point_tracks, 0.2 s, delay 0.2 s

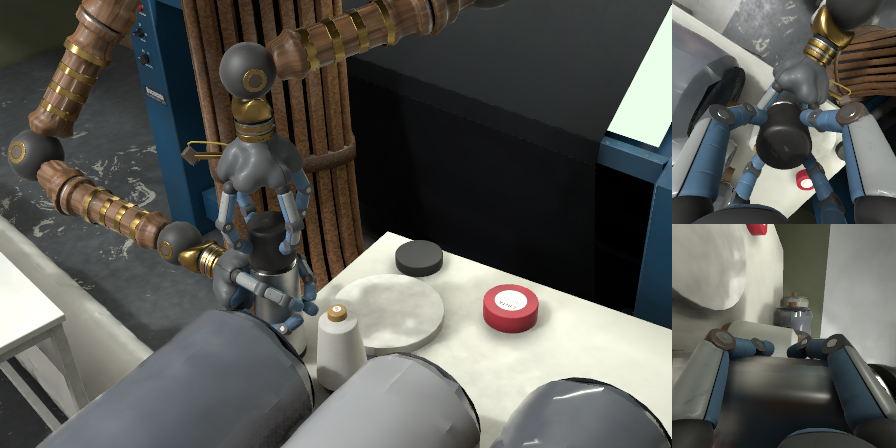R -54 141 1388, 82 37 -43, -37 -21 -90, 38, tips 0 -32 173, 22 -3 171, -1 26 171, -24 2 171. L -110 14 1340, 6 83 55, -63 -40 67, 70, tips 0 44 178, 44 0 178, 1 -46 178, -46 0 178. Camera 1011, -8 -83 -55
0: (247.8, 277.8, 1.439)
1: (309.9, 308.2, 1.414)
2: (295.9, 304.0, 1.362)
3: (0.000, -0.032, 0.173)
4: (0.022, -0.003, 0.171)
5: (-0.001, 0.026, 0.171)
6: (-0.024, 0.002, 0.171)
10: (259.6, 167.6, 1.273)
11: (252.2, 220.5, 1.370)
12: (284.2, 242.8, 1.309)
13: (0.000, 0.044, 0.178)
14: (0.044, 0.000, 0.178)
15: (0.001, -0.046, 0.178)
16: (-0.046, 0.000, 0.178)

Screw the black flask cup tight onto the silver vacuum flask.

0: (247.3, 277.5, 1.439)
1: (307.7, 307.5, 1.408)
2: (297.4, 304.6, 1.369)
3: (-0.002, -0.008, 0.160)
4: (0.009, 0.007, 0.166)
5: (0.011, 0.016, 0.167)
6: (-0.004, -0.019, 0.160)
10: (260.1, 169.4, 1.277)
11: (272.8, 220.8, 1.373)
12: (265.7, 246.6, 1.310)
13: (-0.001, 0.017, 0.166)
14: (0.005, 0.002, 0.159)
15: (-0.004, -0.003, 0.156)
16: (-0.002, -0.005, 0.155)
